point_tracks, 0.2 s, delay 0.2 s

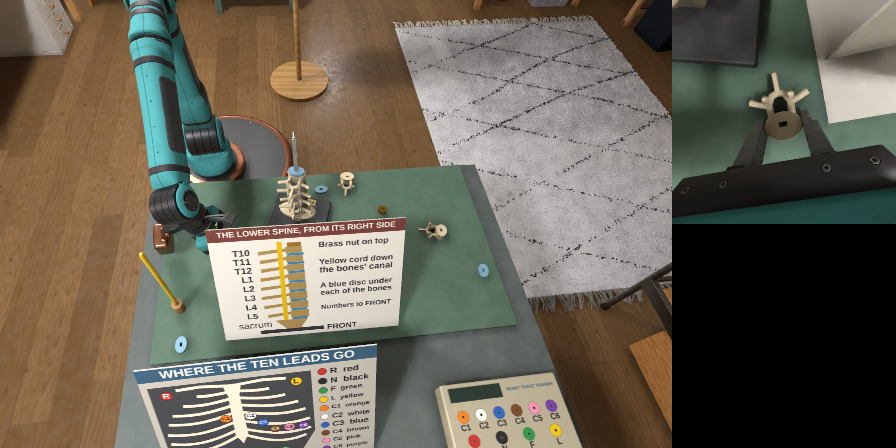R -277 57 1080, 37 45 81, 13 84 -52, 43. Base. Camera 989, 4 -53 -84
0: (203.1, 224.3, 0.982)
1: (231.6, 234.2, 1.096)
2: (231.4, 254.8, 1.063)
base: (0.000, 0.000, 0.000)

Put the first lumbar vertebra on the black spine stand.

0: (196.7, 194.7, 0.900)
1: (221.7, 206.8, 1.019)
2: (228.8, 224.9, 0.992)
